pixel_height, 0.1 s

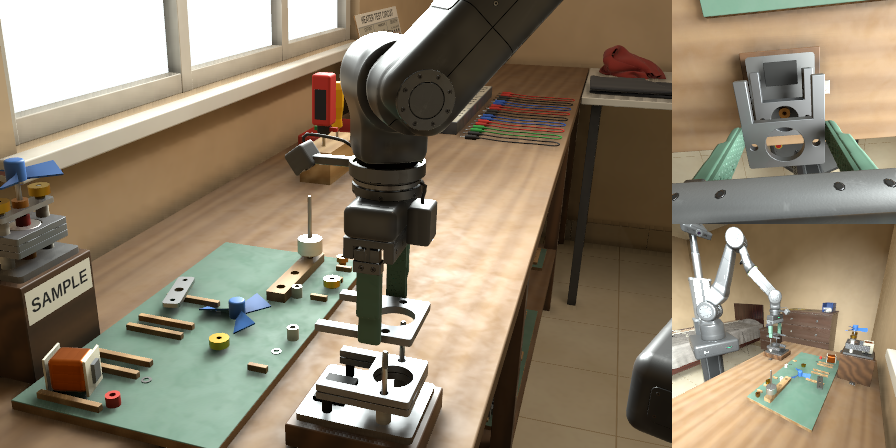R 47 328 642, 0 100 0, 34 0 94, 81. Base. Camera 466, 0 35 94, 100 0 0

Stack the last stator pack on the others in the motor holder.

R383313134500501501490 B500500500
